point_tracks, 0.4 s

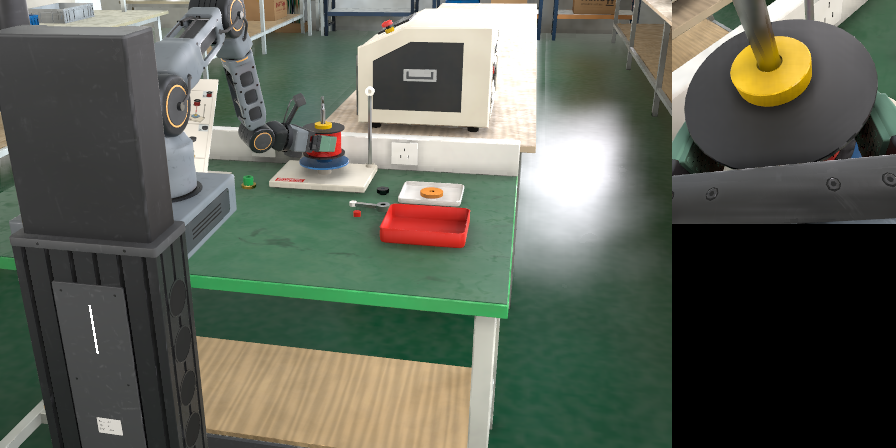R -41 -217 1933, 81 -1 59, 56 31 -77, 91. Base. Camera 651, -2 -92 -38
0: (279.4, 135.6, 1.862)
1: (307.5, 134.0, 1.976)
2: (331.1, 143.4, 1.891)
base: (0.000, 0.000, 0.000)

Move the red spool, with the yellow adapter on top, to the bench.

0: (279.2, 130.4, 1.857)
1: (308.2, 129.5, 1.967)
2: (330.0, 138.0, 1.889)
